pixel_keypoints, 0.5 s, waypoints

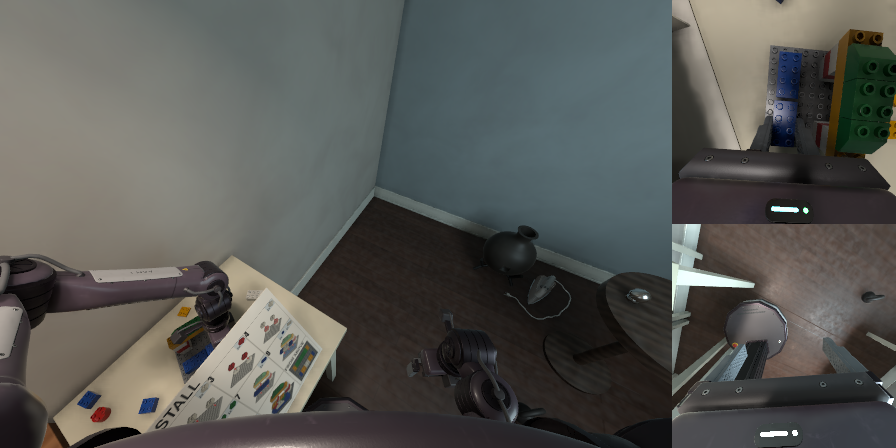R 248 371 588, 0 67 75, 100 -1 1, 110. L -356 360 702, -24 78 58, -62 -59 52, 30. Base. Camera 802, 0 -67 -75

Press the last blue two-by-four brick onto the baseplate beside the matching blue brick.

R614701500571718500622716500 L379646504378669500383686508 B500500500
